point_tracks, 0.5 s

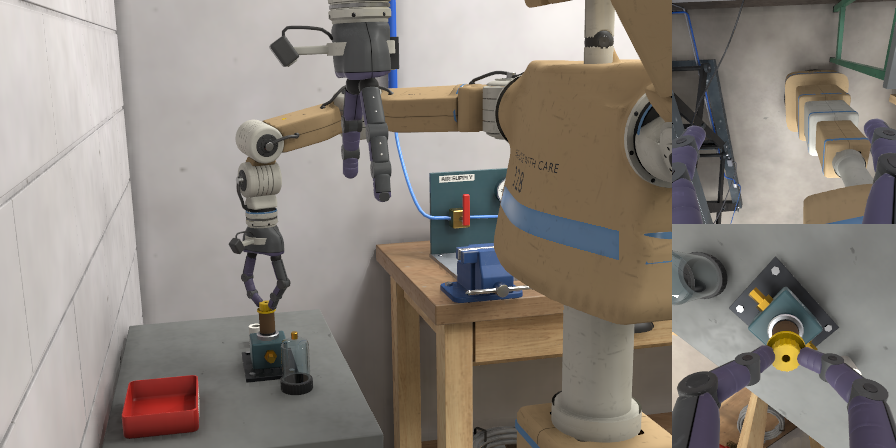R -133 146 1552, 3 98 20, -80 -9 59, 17, tips 0 -15 146, 0 18 146. L 29 -49 810, 4 98 21, -18 -20 96, 126, tips 0 75 146, 0 -74 147. Base. Camera 1457, -4 -98 -21
0: (261.9, 238.3, 1.528)
1: (272.6, 301.1, 1.541)
2: (258.0, 298.1, 1.563)
3: (0.000, -0.015, 0.146)
4: (0.000, 0.018, 0.146)
10: (360.0, 50.9, 0.785)
11: (349.5, 164.6, 0.880)
12: (381.0, 185.2, 0.739)
13: (0.000, 0.075, 0.146)
14: (0.000, -0.074, 0.147)
base: (0.000, 0.000, 0.000)

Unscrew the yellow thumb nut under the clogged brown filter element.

0: (261.9, 237.9, 1.527)
1: (270.5, 298.3, 1.556)
2: (259.5, 300.0, 1.548)
3: (0.000, 0.017, 0.126)
4: (0.000, -0.027, 0.116)
10: (359.8, 51.2, 0.785)
11: (349.2, 164.8, 0.880)
12: (380.6, 185.6, 0.739)
